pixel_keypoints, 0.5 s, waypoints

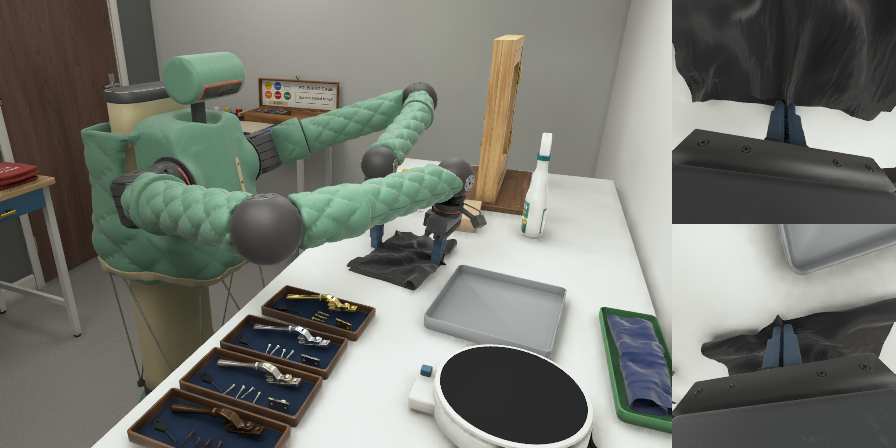R 243 82 1210, -10 89 44, -54 32 -78, 2. L 104 48 1294, 0 92 39, -66 29 -70, 3. Base. Camera 558, 0 -92 -39

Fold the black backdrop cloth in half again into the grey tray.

R609464490601530488598533493 L540443492536512488543507494
